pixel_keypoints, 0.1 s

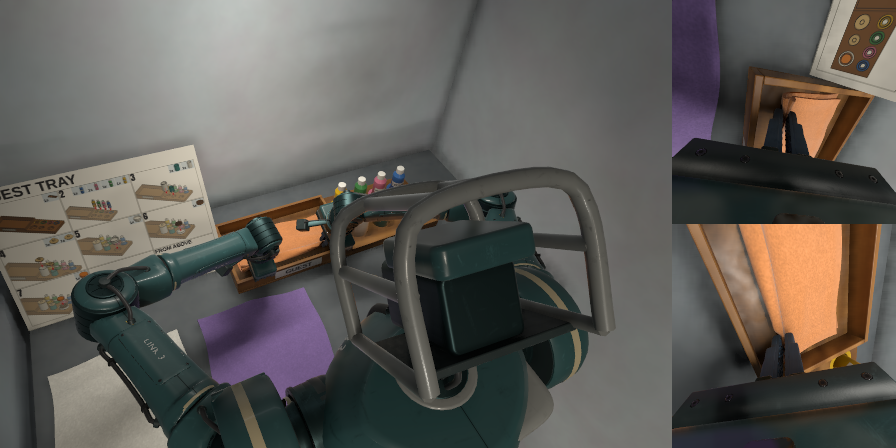R -26 42 1124, -25 34 91, -38 -90 23, 5. L -194 95 1058, -25 34 91, -38 -90 23, 6. Base. Camera 903, 8 -66 -74

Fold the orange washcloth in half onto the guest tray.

R501499500492534498486513502 L422537500414547502420570498 B500500500
